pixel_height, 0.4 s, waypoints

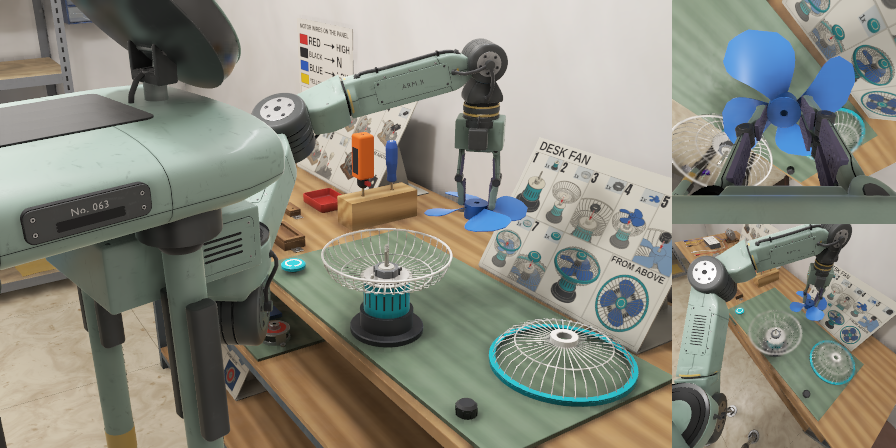R 249 478 1321, 0 100 0, 96 0 -27, 42. Base. Camera 704, -1 37 93, 100 2 0

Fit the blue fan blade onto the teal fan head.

R403208234499446500489 B500500500
